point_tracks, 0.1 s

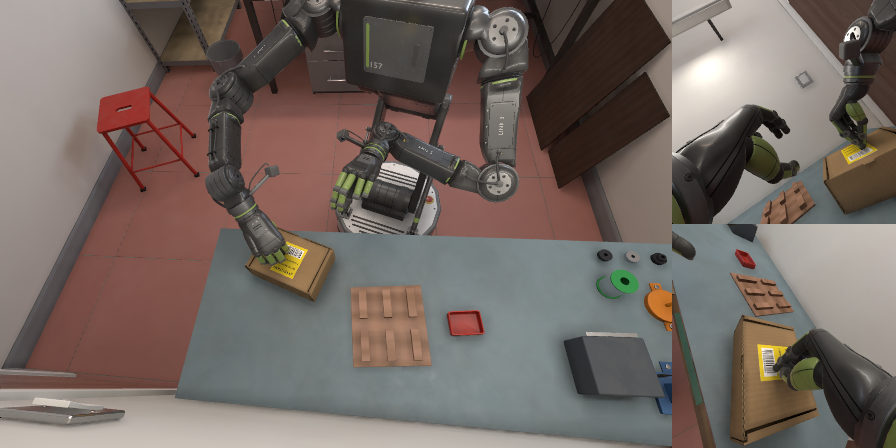R -135 69 803, 18 51 84, 57 65 -51, 0, tips 14 49 121, 23 49 125, 4 51 124, -13 51 121, -27 53 109. L 14 -43 743, -33 94 11, 29 -2 96, 45, tips 15 -17 124, 24 -77 125, 7 -77 125, -10 -40 66, -21 -39 59. Base. Camera 813, -8 -46 -88
0: (264.4, 226.8, 0.702)
1: (279.7, 247.6, 0.808)
2: (283.5, 253.1, 0.798)
3: (0.014, 0.049, 0.121)
4: (0.023, 0.049, 0.125)
5: (0.004, 0.051, 0.124)
6: (-0.013, 0.051, 0.121)
7: (-0.027, 0.053, 0.109)
10: (358.4, 155.7, 0.729)
11: (344.6, 205.4, 0.774)
12: (337.1, 204.3, 0.712)
13: (0.015, -0.017, 0.124)
14: (0.024, -0.077, 0.125)
15: (0.007, -0.077, 0.125)
16: (-0.010, -0.040, 0.066)
17: (-0.021, -0.039, 0.059)
base: (0.000, 0.000, 0.000)

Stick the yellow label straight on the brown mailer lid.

0: (258.9, 237.9, 0.692)
1: (275.1, 257.4, 0.798)
2: (278.9, 263.1, 0.788)
3: (0.014, 0.043, 0.121)
4: (0.022, 0.049, 0.125)
5: (0.003, 0.051, 0.125)
10: (362.0, 153.8, 0.723)
11: (348.0, 204.0, 0.768)
12: (340.8, 202.7, 0.706)
13: (0.015, -0.016, 0.124)
